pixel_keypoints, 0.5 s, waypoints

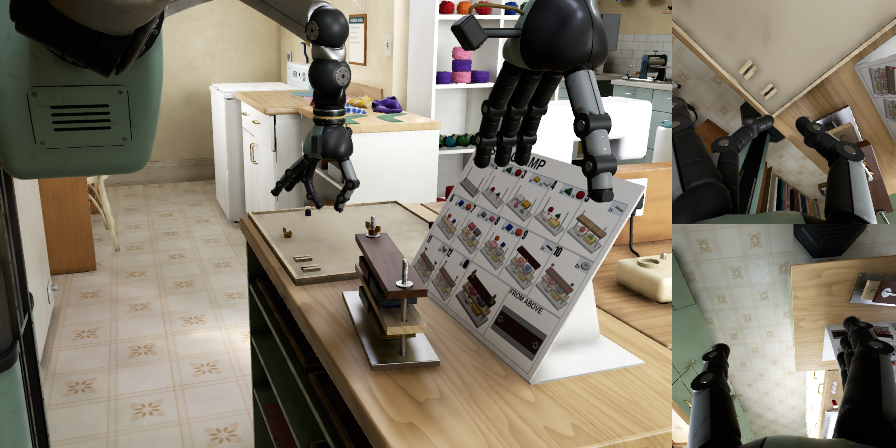R 191 -54 598, 0 96 28, -30 -27 91, 126, tips 0 -75 145, 23 74 147, 0 74 147, -23 74 147. L -15 -42 1237, -2 96 29, 89 15 -44, 25, tips 0 23 145, 23 -102 130, 0 -19 147, -23 -102 129. Base. Camera 461, 0 -96 -28

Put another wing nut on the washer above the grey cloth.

R720206501760435501665390501t500500500i500500500m500500500r500500500 L469375604476460610457460590t500499501i500499500m500501500r500499500 B500500500
